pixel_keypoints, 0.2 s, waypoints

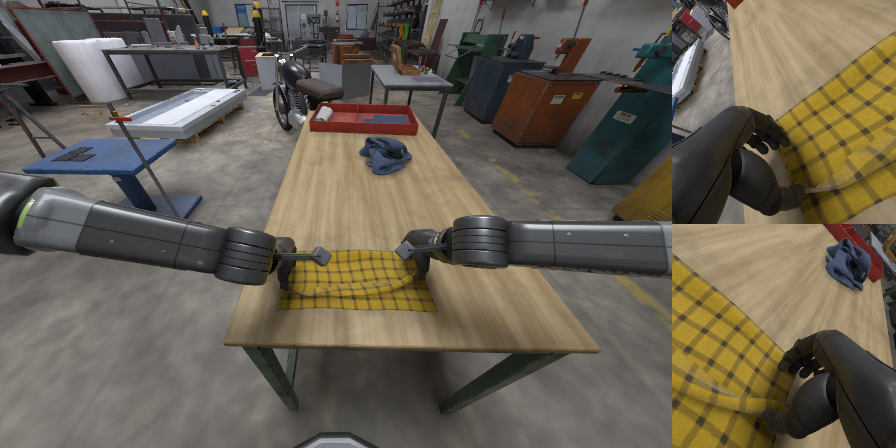R 182 101 536, 0 73 68, -12 -68 73, 49, tips 15 15 125, 21 77 125, 4 82 125, -12 84 122, -27 87 110. L -110 116 520, 0 73 68, 1 68 -73, 50, tips 15 -16 124, 21 -78 125, 4 -83 125, -13 -84 122, -28 -80 109. Base. Camera 1269, 0 -74 -67

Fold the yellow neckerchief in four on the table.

R587503506578570516570543495t500508500i500495500m500488500r500488500l500489500 L443514506451582517454554494t500492500i500505500m500512500r500512500l500505500 B500500500
